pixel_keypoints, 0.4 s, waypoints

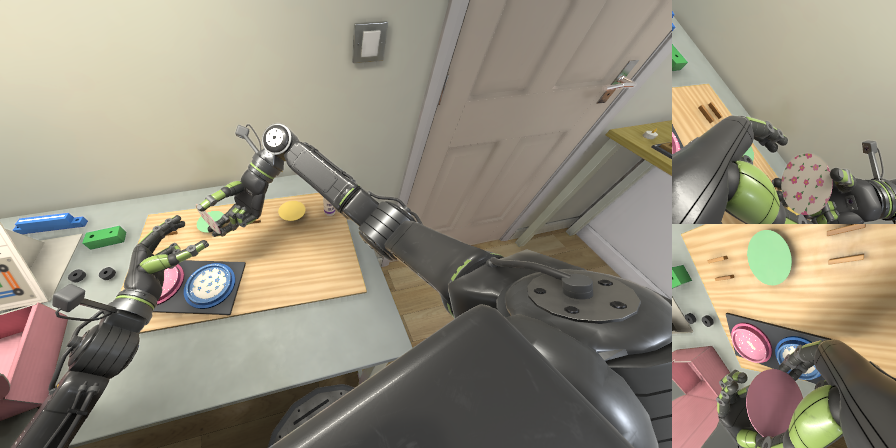R -267 -11 554, -64 59 -49, -13 54 83, 73, tips 15 2 124, 24 91 126, 6 90 125, -10 40 64, -21 40 58. L -300 20 525, 65 -58 49, 76 43 -49, 86, tips 15 4 125, 24 -97 126, 6 -97 126, -10 -40 66, -21 -39 59. Base. Camera 590, 0 -64 -77

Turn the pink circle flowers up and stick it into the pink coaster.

R419447501369472506380507496t500501500i500500500m500499500r500500500l500500500 L315549552385512547357479547t500500500i500501500m500500500r500500500l500500500 B500500500
